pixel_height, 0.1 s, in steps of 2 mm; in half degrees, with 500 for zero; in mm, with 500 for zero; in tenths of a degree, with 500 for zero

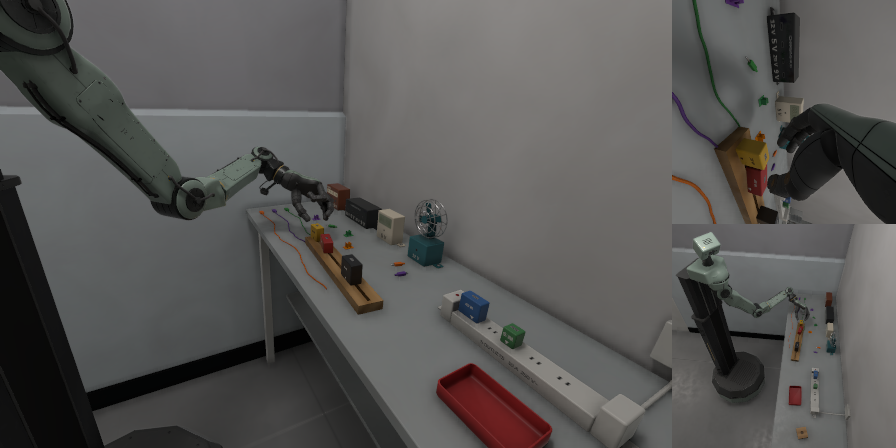R -53 341 963, 39 62 -68, 87 0 49, 49, tips 19 22 149, 31 90 150, 8 91 150, -13 48 80. Base. Camera 1287, 1 36 93, 100 -3 0

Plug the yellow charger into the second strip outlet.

R315215472500500500499t500500500i500500500m500500500 B500500500
